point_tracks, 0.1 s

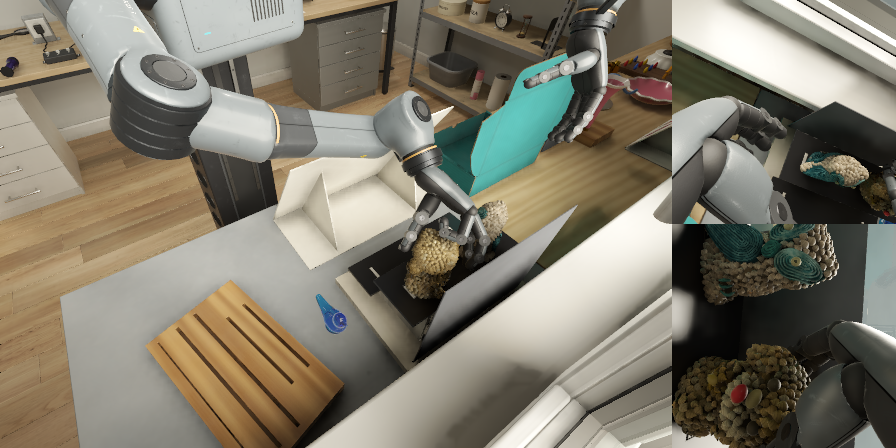R 169 45 578, -23 97 11, 96 24 -15, 90, tips 17 -6 124, 28 100 125, 6 101 125, -13 40 67. L 371 -199 605, -74 66 16, -67 -69 -27, 96, tips 17 13 122, 29 -106 123, 6 -107 125, -18 -107 121. Base. Camera 665, 0 -68 -73
0: (455.6, 179.4, 0.565)
1: (403.8, 242.0, 0.586)
2: (470.2, 258.8, 0.569)
3: (0.017, -0.006, 0.124)
4: (0.028, 0.100, 0.125)
5: (0.006, 0.101, 0.125)
6: (-0.013, 0.040, 0.067)
10: (607.8, 57.8, 0.586)
11: (531.2, 81.7, 0.589)
12: (565.1, 133.6, 0.620)
13: (0.017, 0.013, 0.122)
14: (0.029, -0.106, 0.123)
15: (0.006, -0.107, 0.125)
16: (-0.018, -0.107, 0.121)
base: (0.000, 0.000, 0.000)

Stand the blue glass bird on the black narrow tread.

0: (457.8, 170.6, 0.557)
1: (405.1, 234.4, 0.578)
2: (472.8, 251.3, 0.561)
4: (0.028, 0.101, 0.125)
10: (607.7, 57.7, 0.586)
11: (531.1, 81.6, 0.589)
12: (565.0, 133.5, 0.620)
14: (0.029, -0.107, 0.124)
